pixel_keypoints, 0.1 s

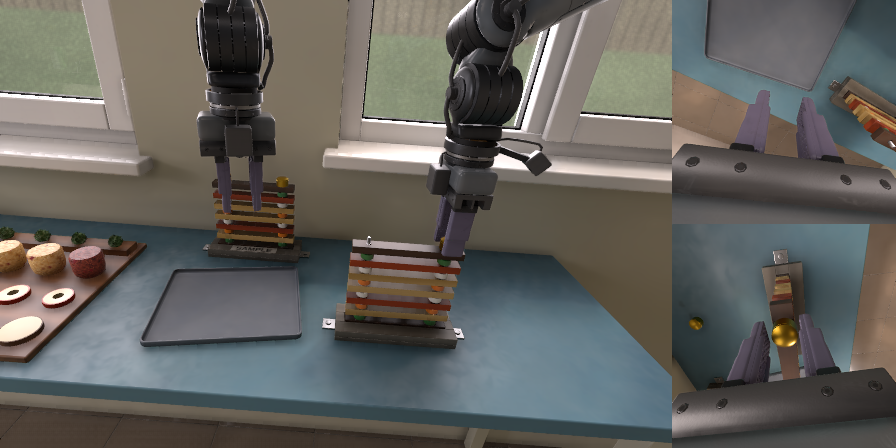R 170 25 525, -6 89 45, 2 45 -89, 33. L -137 -34 508, -6 89 44, 96 -7 28, 30. Base. Camera 429, 6 -89 -45

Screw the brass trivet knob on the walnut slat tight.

R629409500599512495623536506 L400338500 B500500500
